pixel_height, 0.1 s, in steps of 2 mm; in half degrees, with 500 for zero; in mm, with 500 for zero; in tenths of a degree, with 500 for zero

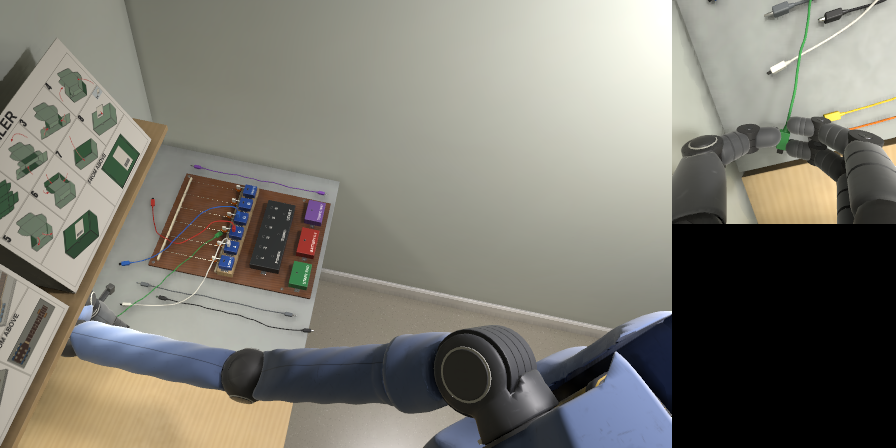R -476 1504 593, 0 99 16, 87 8 -49, 6, tips 0 -15 158, 15 13 160, -15 13 160. Base. Camera 1557, 10 83 55, 99 -12 0

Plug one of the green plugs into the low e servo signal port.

R105325028500500500494t500504498i500497499m500496498 B500500500
